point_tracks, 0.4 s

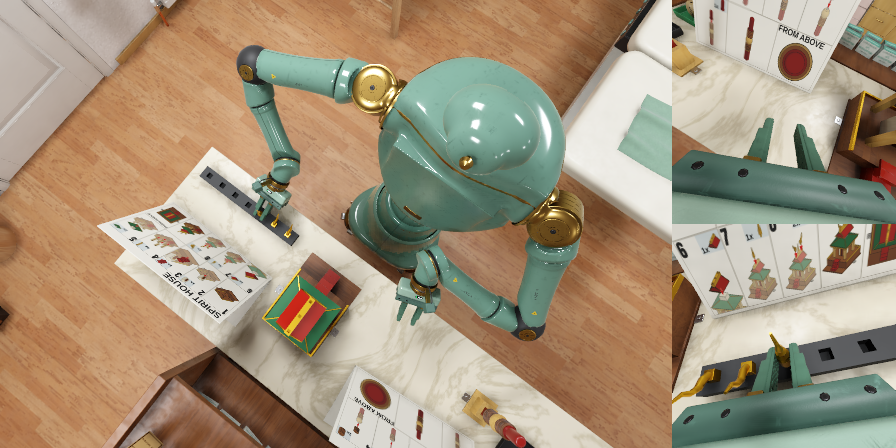R -243 -32 1291, -48 71 52, -79 -60 9, 16. L 199 266 1134, -22 80 56, -95 -30 5, 30. Base. Camera 2166, 0 -16 -99
0: (274.1, 184.9, 1.228)
1: (263.6, 216.5, 1.289)
2: (254.8, 209.7, 1.292)
10: (420.0, 286.9, 1.067)
11: (397.1, 314.5, 1.135)
12: (414.1, 320.0, 1.133)
base: (0.000, 0.000, 0.000)

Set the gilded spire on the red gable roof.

0: (274.2, 185.3, 1.182)
1: (261.2, 216.5, 1.243)
2: (256.2, 212.6, 1.245)
10: (420.2, 286.8, 1.067)
11: (397.3, 314.5, 1.135)
12: (414.2, 320.0, 1.133)
